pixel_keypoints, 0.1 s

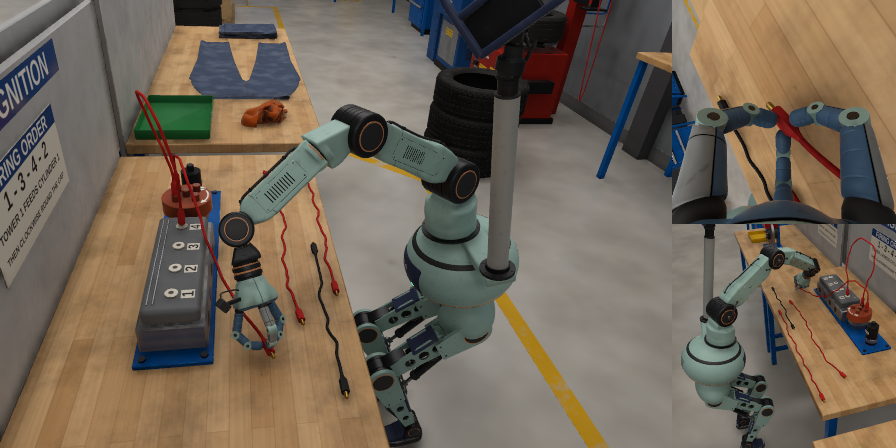R -140 255 1061, 26 97 0, -43 12 89, 17, tips 0 -17 131, 15 7 132, -14 7 132. Base. Camera 834, 6 -84 -54

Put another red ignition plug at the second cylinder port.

R417593494433678501430676488t500501499i492498496m507498496 B500500500
